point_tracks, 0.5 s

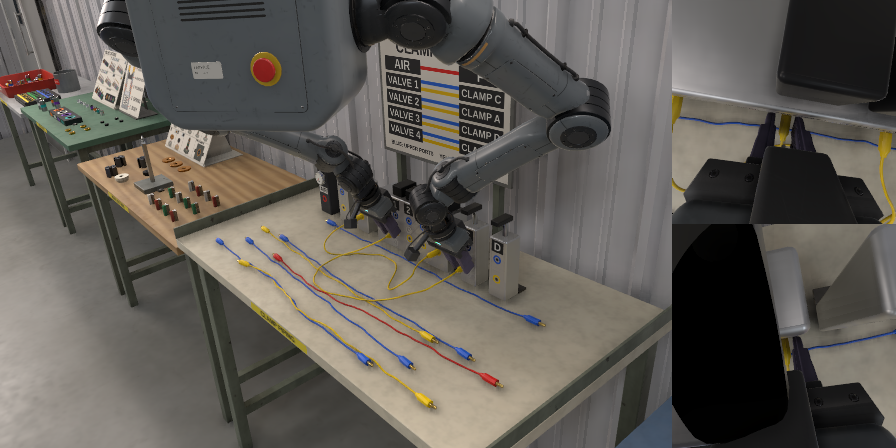R 289 91 1373, 47 63 62, 59 30 -75, 25. L 142 15 1556, 47 62 63, 59 30 -74, 24. Base. Camera 774, -9 -89 -44
0: (442.3, 230.1, 1.298)
1: (453.8, 259.3, 1.390)
2: (468.4, 266.1, 1.356)
10: (369.7, 198.8, 1.481)
11: (395.3, 231.4, 1.540)
12: (384.0, 226.1, 1.573)
base: (0.000, 0.000, 0.000)

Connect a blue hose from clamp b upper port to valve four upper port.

0: (438.6, 225.3, 1.265)
1: (454.7, 255.7, 1.352)
2: (467.0, 264.3, 1.315)
10: (355.6, 190.3, 1.469)
11: (381.0, 220.8, 1.538)
12: (367.3, 217.3, 1.566)
